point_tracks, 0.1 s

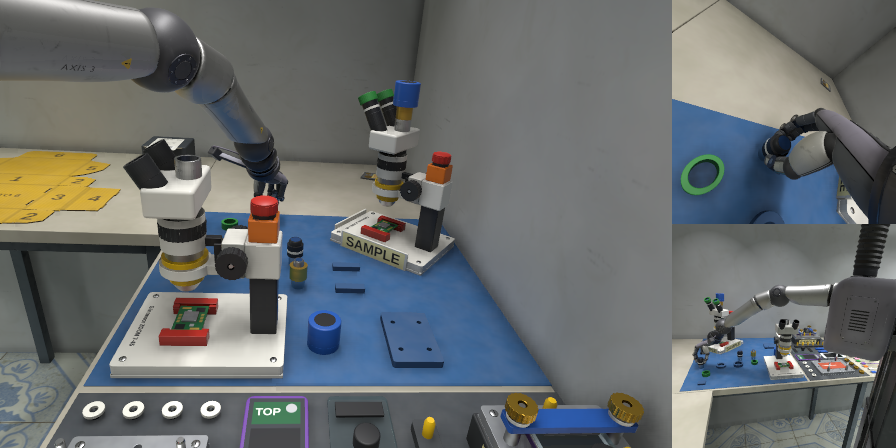R -156 -36 957, -22 85 47, 44 -35 83, 23, tips 13 22 104, 20 58 105, 5 58 104, -8 34 52. Base. Camera 413, 7 -91 -42
0: (272.3, 155.5, 0.900)
1: (257.9, 209.5, 0.939)
2: (269.3, 203.2, 0.975)
3: (0.013, 0.022, 0.104)
4: (0.020, 0.058, 0.105)
5: (0.005, 0.058, 0.104)
6: (-0.008, 0.034, 0.052)
base: (0.000, 0.000, 0.000)

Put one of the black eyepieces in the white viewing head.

0: (272.5, 153.5, 0.899)
1: (259.9, 206.6, 0.944)
2: (267.4, 202.5, 0.968)
3: (0.014, 0.036, 0.100)
4: (0.019, 0.051, 0.103)
5: (0.005, 0.051, 0.102)
6: (-0.008, 0.034, 0.051)
